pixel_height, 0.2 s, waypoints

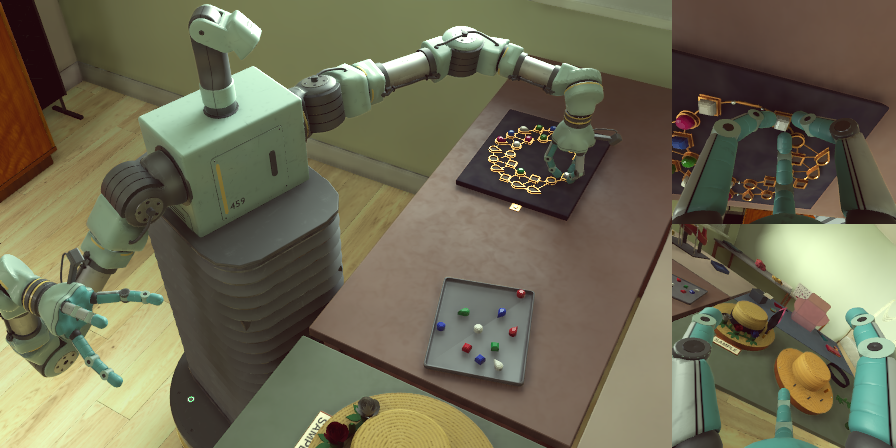R -387 928 765, 90 7 -44, -44 -5 -90, 142, tips 0 -82 147, 71 41 147, -71 41 147. L 484 1186 1420, 0 100 0, 22 0 -98, 22, tips 0 19 146, 16 -10 146, -17 -9 146. Base. Camera 1222, -4 68 73, 100 6 0

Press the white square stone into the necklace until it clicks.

R123333294500500500500 L567170042500500500501t500501500i500500500m500500500 B500500500
